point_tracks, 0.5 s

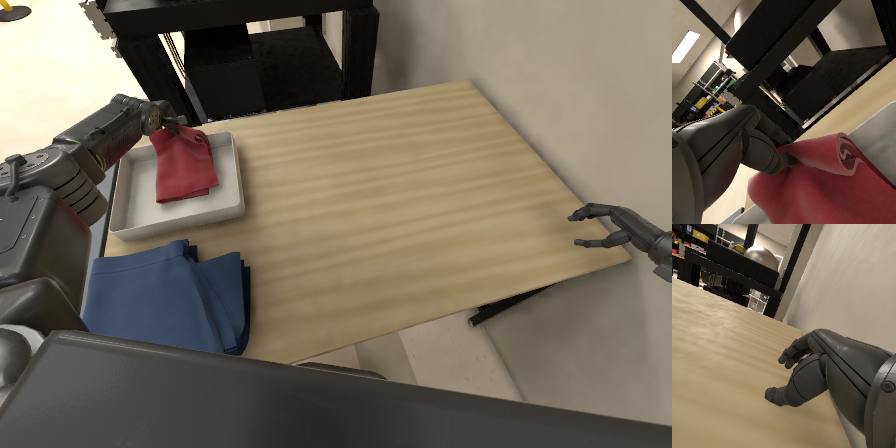R 503 12 581, -40 19 90, -7 -98 17, 37, tips 13 15 105, 17 64 106, 4 64 106, -11 64 102, -23 66 92. L -443 -267 777, -7 29 95, 26 93 -27, 4, tips 10 -28 105, 19 -43 106, 3 -45 108, -11 -42 103, -24 -41 92. Base. Head 8 58. Camera 602, 0 -53 -85
0: (661.2, 216.8, 0.473)
1: (580.6, 242.4, 0.576)
2: (574.6, 215.3, 0.586)
3: (0.013, 0.015, 0.105)
4: (0.017, 0.064, 0.106)
5: (0.004, 0.064, 0.106)
6: (-0.011, 0.064, 0.102)
7: (-0.023, 0.066, 0.092)
10: (151.2, 95.3, 0.663)
11: (175.6, 130.4, 0.774)
12: (174.7, 123.3, 0.780)
13: (0.010, -0.028, 0.105)
14: (0.019, -0.043, 0.106)
15: (0.003, -0.045, 0.108)
16: (-0.011, -0.042, 0.103)
17: (-0.024, -0.041, 0.092)
base: (0.000, 0.000, 0.000)
head: (0.141, 1.013)

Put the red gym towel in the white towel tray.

0: (661.1, 216.8, 0.473)
1: (580.5, 242.4, 0.576)
2: (574.5, 215.2, 0.586)
7: (-0.023, 0.066, 0.091)
10: (151.5, 97.0, 0.661)
11: (176.6, 133.2, 0.777)
12: (171.0, 106.7, 0.782)
13: (0.012, -0.005, 0.104)
14: (0.017, -0.073, 0.105)
15: (0.003, -0.073, 0.105)
16: (-0.011, -0.073, 0.102)
17: (-0.023, -0.074, 0.092)
head: (0.144, 1.012)
